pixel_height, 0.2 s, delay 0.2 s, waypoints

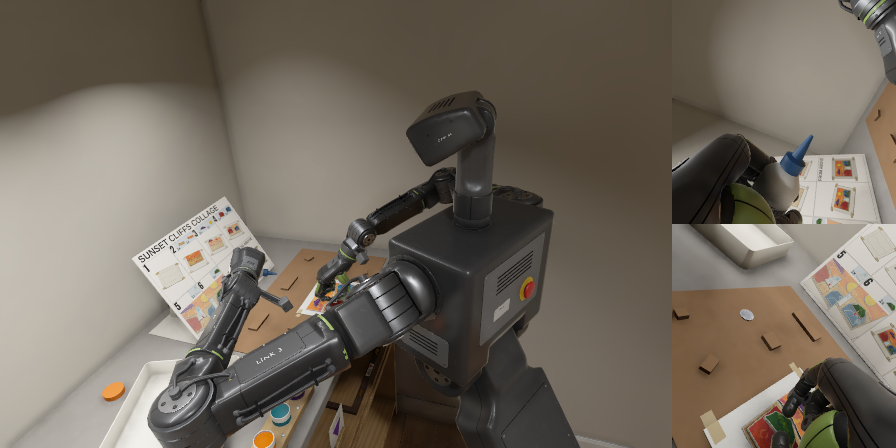R -72 733 987, 2 100 -5, -99 2 -13, 7, tips 18 31 106, 18 61 108, 6 45 64, -10 42 57, -22 42 52. L -276 555 888, -43 66 62, -30 54 -79, 5, tips 15 -34 123, 21 -55 125, 4 -52 124, -12 -51 121, -27 -61 109. Base. Camera 769, -4 44 90, 100 9 0

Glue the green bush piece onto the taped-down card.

R340287036504533501493t500502499i501495497m500500500r500500500l500500500 L246272214500500500495t500493498i500505499m500500500r500500500l500501500 B500500500
